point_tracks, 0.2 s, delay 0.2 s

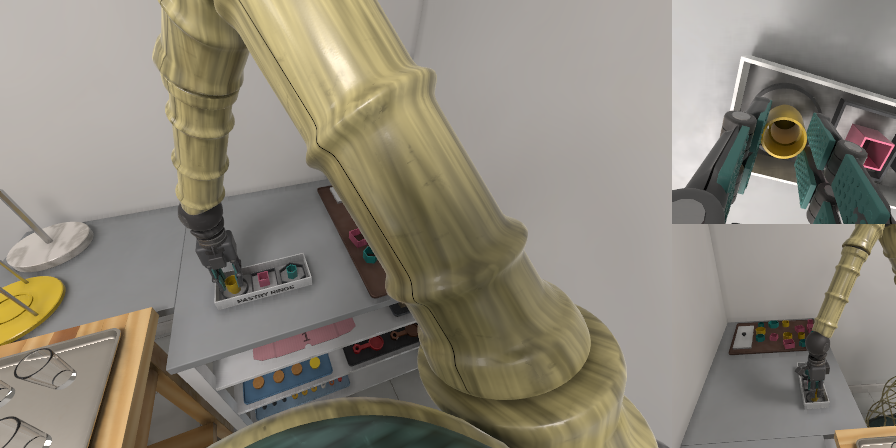R -289 148 713, 1 76 65, 95 -21 23, 33. Base. Head -24 41. Camera 1479, 0 -75 -66
0: (215.8, 246.2, 0.635)
1: (219.2, 279.5, 0.707)
2: (239.2, 274.5, 0.719)
base: (0.000, 0.000, 0.000)
head: (-0.418, 0.715)

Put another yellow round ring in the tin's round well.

0: (217.0, 248.8, 0.642)
1: (220.9, 281.4, 0.714)
2: (239.4, 276.7, 0.725)
